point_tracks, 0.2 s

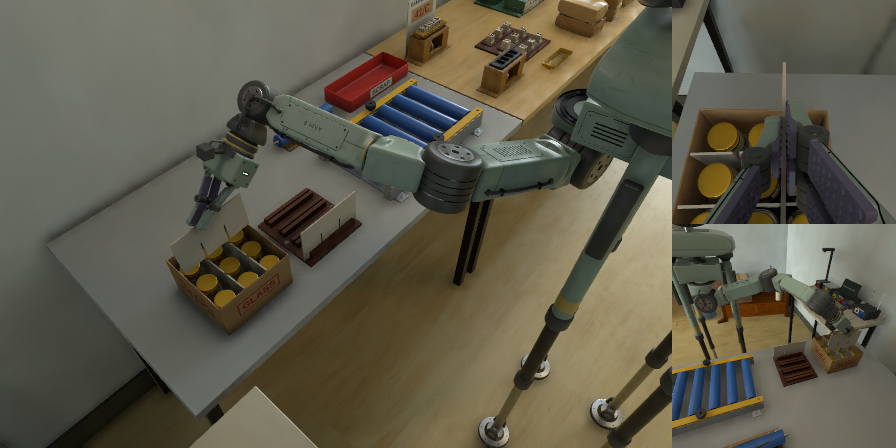R -254 -7 947, -48 87 13, -74 -48 48, 2. Base. Camera 880, -4 -67 -74
0: (229.8, 163.2, 0.932)
1: (204.2, 222.0, 0.942)
2: (197.2, 216.5, 0.952)
base: (0.000, 0.000, 0.000)

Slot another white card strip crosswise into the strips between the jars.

0: (229.9, 165.7, 0.936)
1: (204.1, 224.0, 0.946)
2: (197.7, 218.9, 0.956)
